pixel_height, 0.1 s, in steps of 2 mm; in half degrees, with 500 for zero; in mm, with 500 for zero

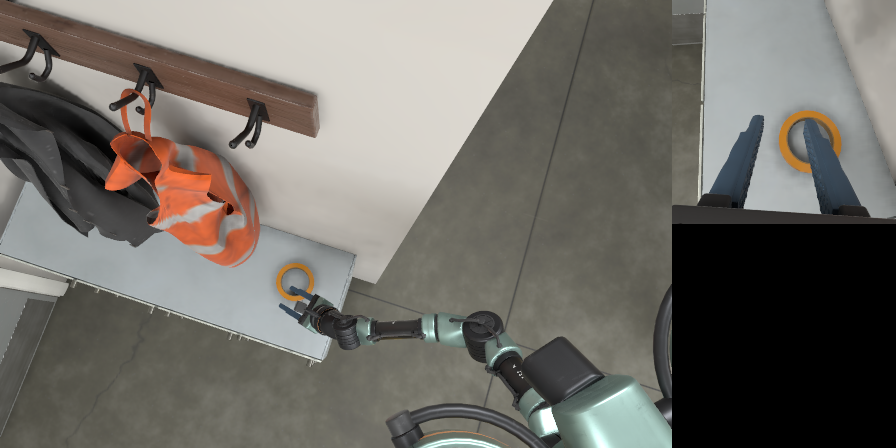R -122 1561 114, -60 72 36, 52 0 86, 40. Camera 1689, 0 98 19, 100 0 0

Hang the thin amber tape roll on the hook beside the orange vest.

R289298054
